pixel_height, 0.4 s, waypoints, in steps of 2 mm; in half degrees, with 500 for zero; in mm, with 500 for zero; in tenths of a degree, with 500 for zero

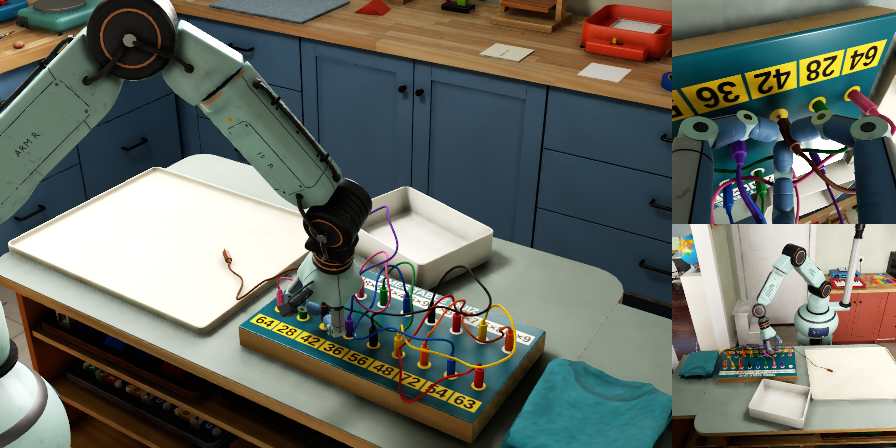R -33 806 1145, -9 92 38, -29 -39 87, 12, tips 0 -14 133, 12 7 133, -13 7 133. Base. Camera 1669, -1 49 87, 100 2 0

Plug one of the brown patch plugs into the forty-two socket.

R325315431467490490488t500500500i497499499m505499498 B500500500
